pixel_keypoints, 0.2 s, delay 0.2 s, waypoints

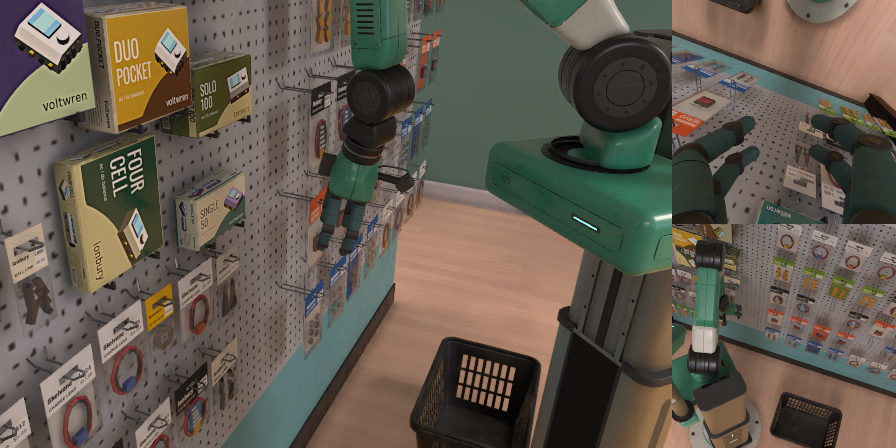R -2 12 988, -25 76 59, -6 60 -80, 57, tips 18 -37 146, 18 36 146, -18 36 146, -18 -36 146. Camera 1345, 4 -91 -42

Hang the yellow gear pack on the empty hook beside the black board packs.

R497506443464545455455603456t500500500i500501500m500501500r500499500
